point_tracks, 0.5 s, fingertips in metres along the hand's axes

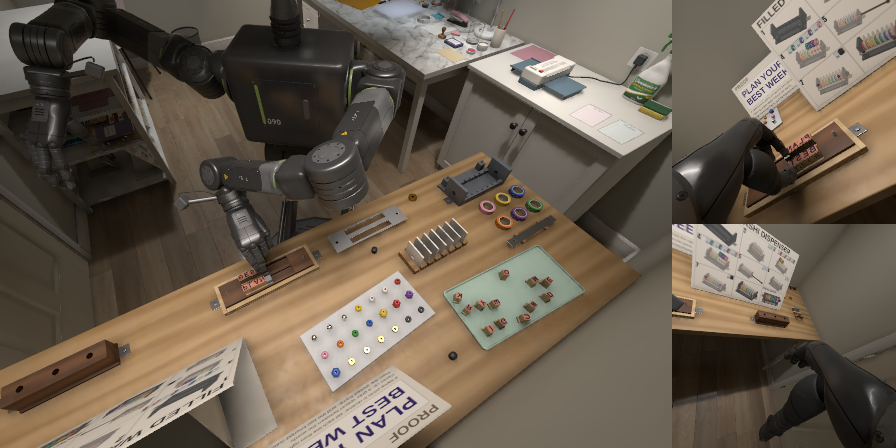R -548 -131 657, 0 59 81, -16 80 -58, 96, tips 15 -12 123, 21 106 124, 4 106 125, -13 107 122, -28 104 102. L -194 93 720, 13 76 63, -48 -51 71, 10, tips 15 -29 125, 15 -65 126, 7 -44 73, -10 -40 64, -22 -40 57. Base. Camera 694, 0 -59 -81
0: (40.8, 115.1, 0.560)
1: (100.4, 146.0, 0.691)
2: (66.4, 182.4, 0.623)
3 thumb: (0.015, -0.012, 0.123)
4 index: (0.021, 0.106, 0.124)
5 middle: (0.004, 0.106, 0.125)
6 ring: (-0.013, 0.107, 0.122)
7 little: (-0.028, 0.104, 0.102)
10: (236.9, 223.6, 0.644)
11: (252.1, 257.9, 0.731)
12: (255.8, 265.5, 0.710)
13 thumb: (0.015, -0.029, 0.125)
14 index: (0.015, -0.065, 0.126)
15 middle: (0.007, -0.044, 0.073)
16 ring: (-0.010, -0.040, 0.064)
17 little: (-0.022, -0.040, 0.057)
base: (0.000, 0.000, 0.000)

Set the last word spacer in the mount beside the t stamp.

0: (40.7, 115.0, 0.560)
1: (100.4, 146.0, 0.691)
2: (66.3, 182.3, 0.623)
10: (238.3, 227.5, 0.653)
11: (253.3, 261.0, 0.740)
12: (256.9, 268.6, 0.718)
14 index: (0.015, -0.064, 0.126)
15 middle: (0.007, -0.044, 0.074)
16 ring: (-0.010, -0.040, 0.066)
17 little: (-0.021, -0.040, 0.059)
